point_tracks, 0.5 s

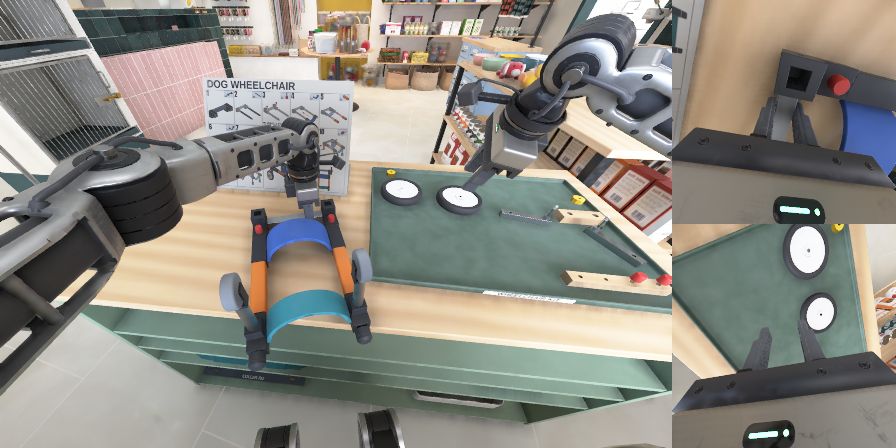R 257 -91 436, -4 41 91, 32 -86 40, 37. L -69 -19 590, 1 73 69, 22 67 -71, 23. Base. Head -7 43. Camera 407, 0 -73 -69
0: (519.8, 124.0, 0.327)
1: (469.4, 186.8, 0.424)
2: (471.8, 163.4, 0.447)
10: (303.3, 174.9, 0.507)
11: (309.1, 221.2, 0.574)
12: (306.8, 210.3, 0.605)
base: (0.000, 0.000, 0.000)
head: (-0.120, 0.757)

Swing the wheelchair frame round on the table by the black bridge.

0: (522.3, 124.8, 0.328)
1: (471.8, 187.5, 0.425)
2: (474.4, 164.3, 0.449)
10: (306.3, 174.6, 0.508)
11: (312.1, 223.8, 0.567)
12: (309.1, 207.5, 0.613)
